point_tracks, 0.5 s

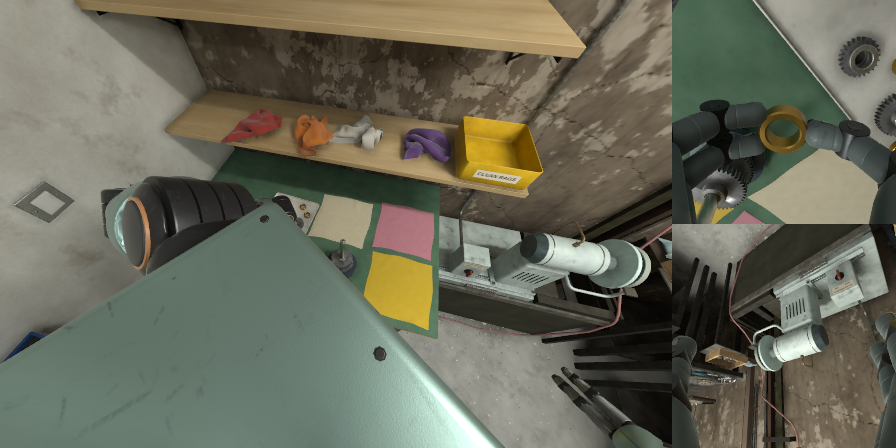R 492 345 404, 42 12 90, -66 -64 40, 126, tips 0 -75 146, 12 74 147, -12 74 147. L -157 89 851, 0 54 84, -44 -76 48, 24, tips 0 22 129, 12 -19 131, -12 -19 131. Base. Head 49 57. Camera 1689, 0 -54 -84
0: (668.5, 472.7, 0.296)
1: (657.2, 456.7, 0.376)
2: (564.1, 377.5, 0.433)
3: (0.000, -0.075, 0.146)
4: (0.012, 0.074, 0.147)
5: (-0.012, 0.074, 0.147)
10: (288.1, 230.4, 0.750)
11: (291.7, 241.9, 0.861)
12: (295.7, 251.2, 0.840)
13: (0.000, 0.022, 0.129)
14: (0.012, -0.019, 0.131)
15: (-0.012, -0.019, 0.131)
base: (0.000, 0.000, 0.000)
head: (0.848, 1.001)

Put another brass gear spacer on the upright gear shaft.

0: (668.6, 472.7, 0.297)
1: (657.2, 456.7, 0.376)
2: (564.2, 377.5, 0.433)
10: (307.5, 220.9, 0.705)
11: (310.6, 235.6, 0.814)
12: (311.3, 242.6, 0.799)
13: (0.000, 0.017, 0.128)
14: (0.012, -0.014, 0.129)
15: (-0.012, -0.015, 0.129)
head: (0.847, 1.001)
